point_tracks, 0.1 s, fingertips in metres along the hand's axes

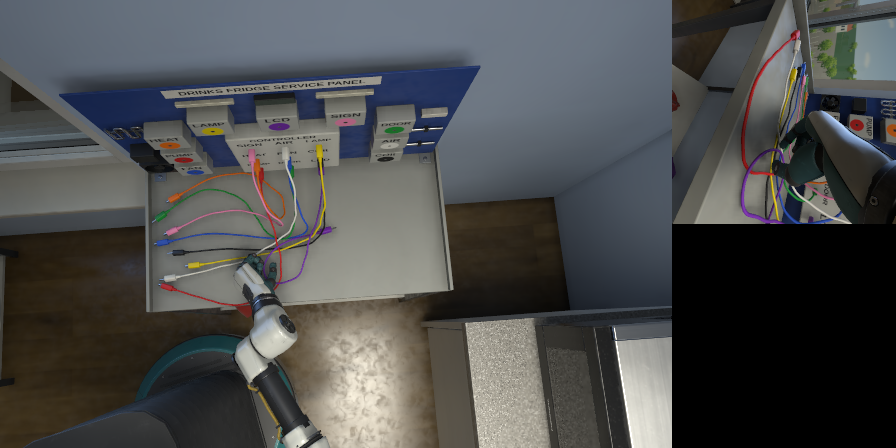R -163 92 1244, 29 -51 81, -93 -34 12, 11, tips 15 29 124, 15 65 126, 6 44 75, -10 40 66, -22 39 60. Base. Camera 1270, 0 -18 -98
0: (241.0, 295.7, 1.147)
1: (269.8, 265.5, 1.242)
2: (257.5, 260.8, 1.246)
3 thumb: (0.015, 0.029, 0.124)
4 index: (0.015, 0.065, 0.126)
5 middle: (0.006, 0.044, 0.075)
6 ring: (-0.010, 0.040, 0.066)
7 little: (-0.022, 0.039, 0.060)
base: (0.000, 0.000, 0.000)

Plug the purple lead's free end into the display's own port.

0: (240.9, 295.7, 1.147)
1: (268.4, 265.0, 1.242)
2: (258.7, 261.3, 1.245)
3 thumb: (0.015, 0.033, 0.124)
4 index: (0.015, 0.060, 0.126)
5 middle: (0.006, 0.044, 0.074)
